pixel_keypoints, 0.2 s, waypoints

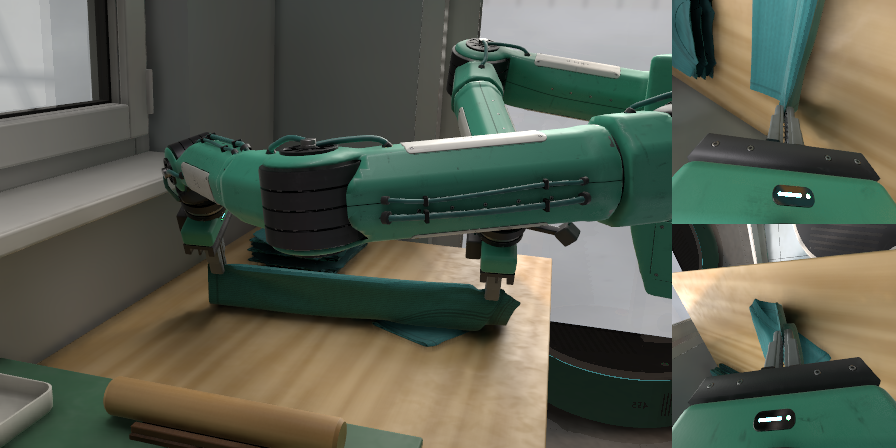R 238 100 1098, 6 73 68, -17 68 -71, 4. L -191 65 1170, 4 74 67, -18 67 -72, 3. Base. Camera 1219, 4 -96 -26

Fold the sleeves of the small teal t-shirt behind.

R660533491653611489653625492 L366497490377585493380572490 B500501500
